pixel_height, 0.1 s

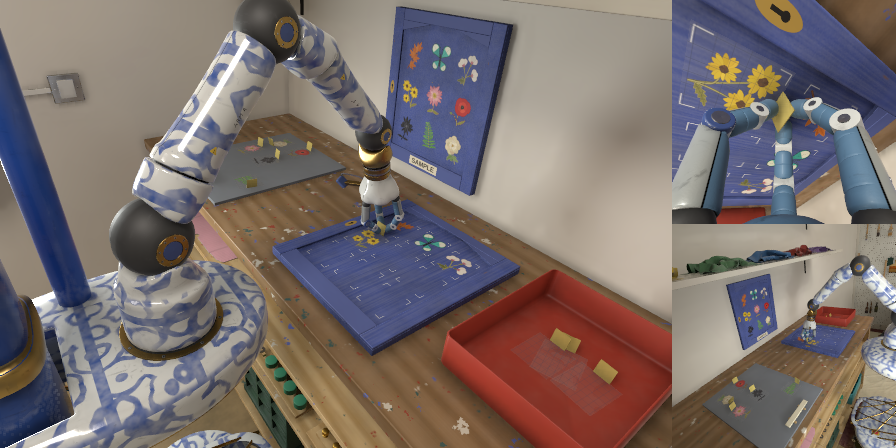R 129 556 884, 17 98 13, 79 -21 57, 13, tips 0 -15 147, 12 7 146, -12 7 147. Base. Camera 593, 2 53 85, 100 -3 0

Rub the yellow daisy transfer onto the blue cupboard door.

R381225038500500500501t500501500i500500500m499500500 B500500500
